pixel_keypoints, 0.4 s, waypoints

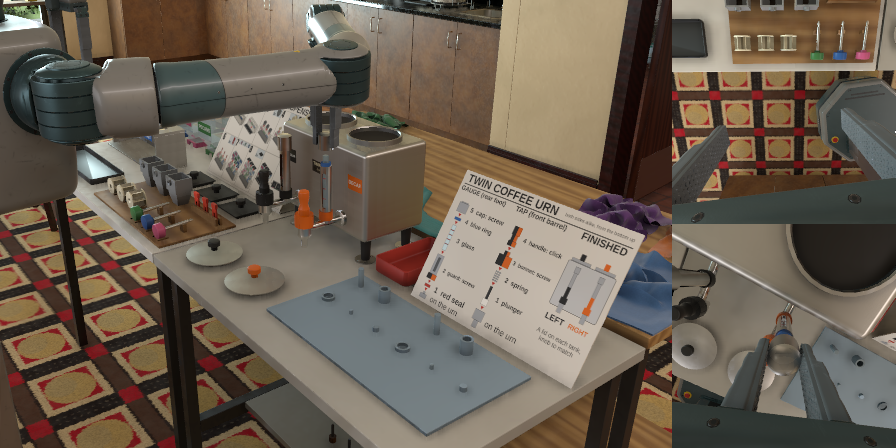R -23 -188 1622, 0 91 41, 84 23 -50, 34. L -652 -413 1798, -1 91 41, 71 29 -64, 128. Base. Camera 790, 1 -91 -41

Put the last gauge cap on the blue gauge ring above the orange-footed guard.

R489303504481379502497384505 L232177501 B500500500
